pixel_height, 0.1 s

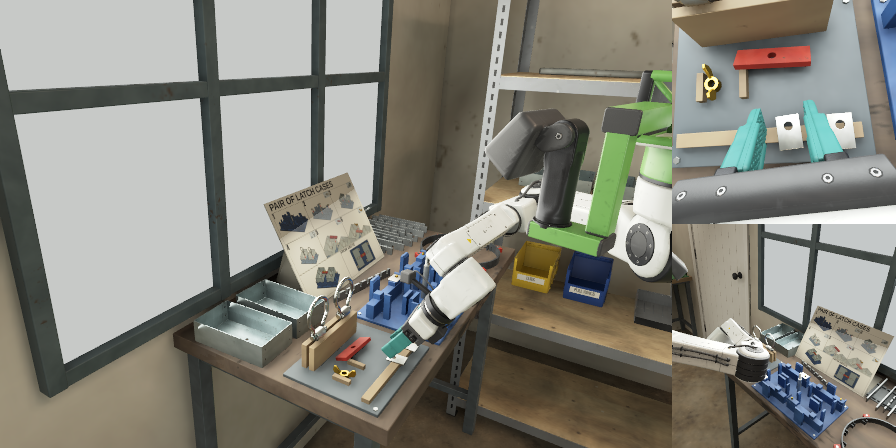R 137 584 870, -55 79 28, 45 0 89, 41. Base. Camera 630, 1 34 94, 100 -2 0

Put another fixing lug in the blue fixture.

R392344043 B500500500
